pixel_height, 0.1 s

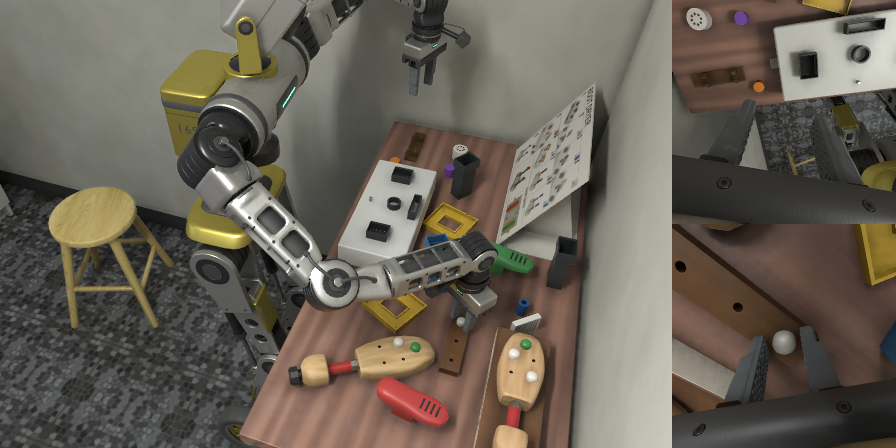R 260 1006 735, 1 100 -1, -53 1 85, 30. L 195 723 1201, 0 100 0, -65 0 -76, 50. Base. Camera 1037, 0 70 71, 100 1 0

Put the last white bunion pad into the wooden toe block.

R461318031500500500470 L420084313 B500500500
